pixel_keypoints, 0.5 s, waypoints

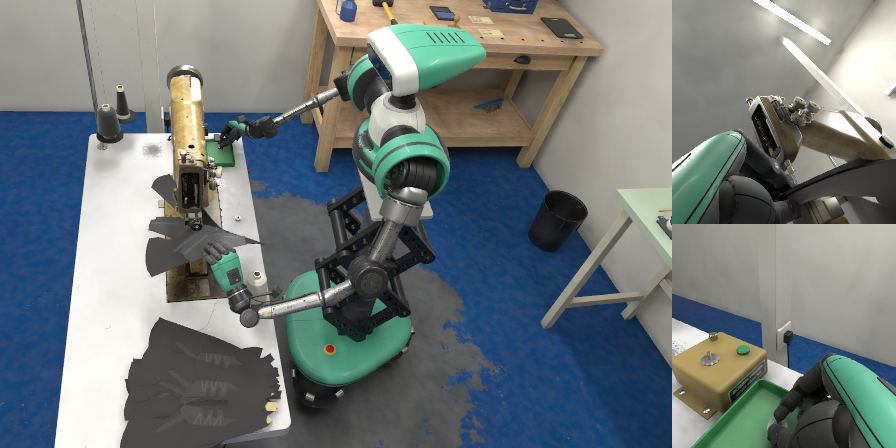R -426 -300 2094, -68 63 37, -42 -76 50, 0, tips 15 37 124, 16 56 125, 6 44 73, -9 41 65, -21 40 59. L -328 60 1534, -62 -51 59, -7 79 61, 0, tips 15 -37 126, 22 -52 126, 3 -50 126, -12 -47 122, -27 -49 110. Base. Camera 1367, 16 -69 -71

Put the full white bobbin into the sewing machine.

R406343492388381490386372493t500490500i499510500m500500501r500500499l500499501 L402568500380535500379527500t502480493i498513495m501506497r500499500l500500500 B500500500
